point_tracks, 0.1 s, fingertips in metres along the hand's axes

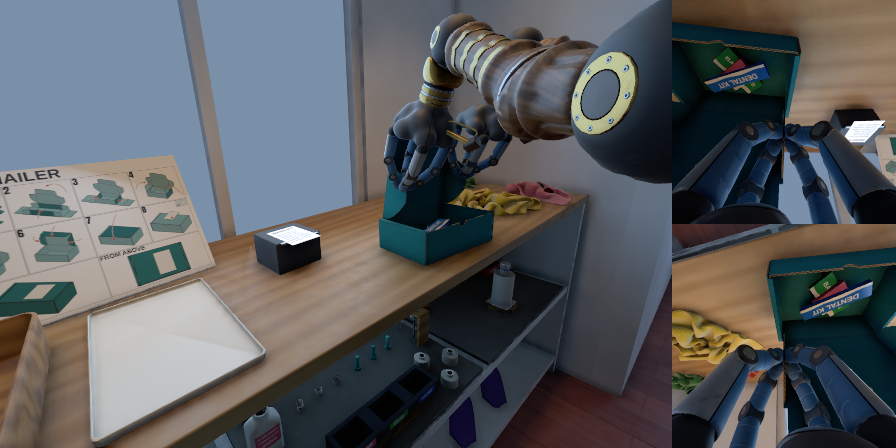R 334 -138 802, -15 77 62, -93 -32 17, 3, tips 0 -11 178, 11 1 178, 1 11 177, -10 -1 177. L 155 -94 697, -18 78 61, -15 59 -80, 3, tips 0 11 178, 12 -1 178, 1 -11 178, -10 1 178. Base. Camera 305, -6 -95 -30
0: (483.5, 125.8, 0.727)
1: (467.1, 171.4, 0.800)
2: (458.5, 168.9, 0.803)
3 thumb: (0.000, -0.011, 0.178)
4 index: (0.011, 0.001, 0.178)
5 middle: (0.001, 0.011, 0.177)
6 ring: (-0.010, -0.001, 0.177)
10: (421.7, 131.2, 0.624)
11: (403.3, 184.2, 0.688)
12: (403.0, 179.3, 0.706)
13 thumb: (0.000, 0.011, 0.178)
14 index: (0.012, -0.001, 0.178)
15 middle: (0.001, -0.011, 0.178)
16 ring: (-0.010, 0.001, 0.178)
base: (0.000, 0.000, 0.000)

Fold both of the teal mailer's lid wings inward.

0: (495.7, 137.1, 0.709)
1: (471.3, 178.7, 0.793)
2: (464.0, 175.8, 0.795)
3 thumb: (0.001, 0.008, 0.165)
4 index: (-0.015, -0.004, 0.160)
5 middle: (-0.002, -0.015, 0.159)
6 ring: (0.011, 0.002, 0.163)
10: (433.0, 144.7, 0.605)
11: (407.4, 192.8, 0.681)
12: (407.7, 187.5, 0.696)
13 thumb: (0.001, -0.009, 0.165)
14 index: (-0.012, 0.002, 0.162)
15 middle: (-0.005, 0.015, 0.159)
16 ring: (0.016, 0.001, 0.160)
